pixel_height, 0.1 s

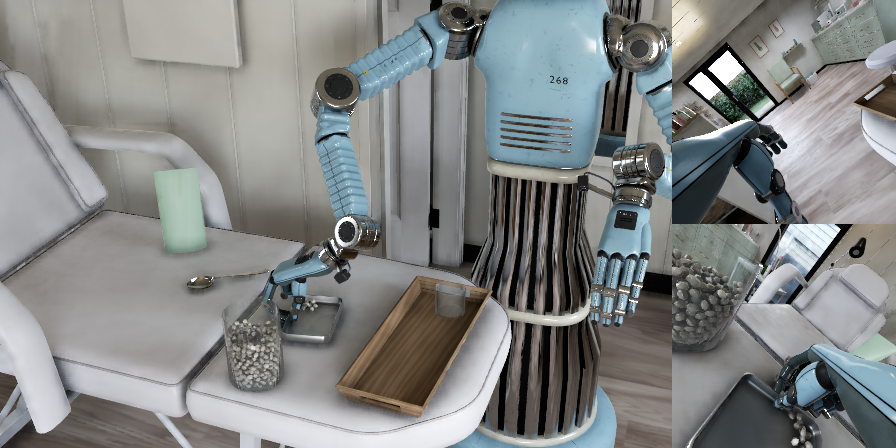R -139 983 1515, 6 100 -1, -97 6 24, 0, tips 16 79 126, 25 93 127, 7 94 127, -9 63 59, -22 63 51. L 428 818 1281, 0 100 0, 39 0 92, 108, tips 16 -23 126, 25 -155 127, 7 -155 127, -11 -156 122, -28 -156 103. Camera 1002, -2 46 89, 100 4 0

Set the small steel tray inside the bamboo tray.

R287311024500500500500t501513494i498494498m499492497r499501499l501500500 L605296184
